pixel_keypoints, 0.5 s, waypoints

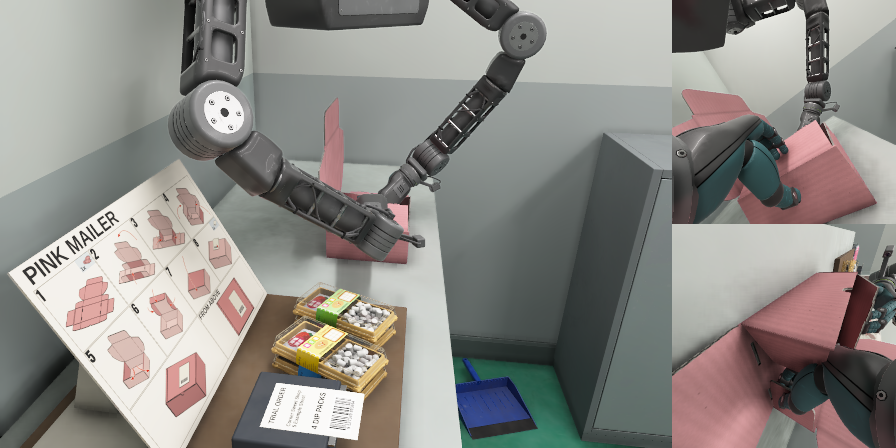R 77 -30 1391, -76 35 54, -27 59 -76, 0, tips 8 39 124, 22 53 125, 6 51 124, -12 51 120. L 83 6 1165, -3 42 91, 1 91 -42, 52, tips 15 -13 125, 22 -81 126, 4 -80 125, -12 -80 122. Base. Camera 1358, 1 -92 -40

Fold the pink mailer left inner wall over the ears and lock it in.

R565463505528480503526487503t512542478i497477488m500492495r500500500 L541450534537514519536500509t502472495i499521496m500513498r500512500 B500500500
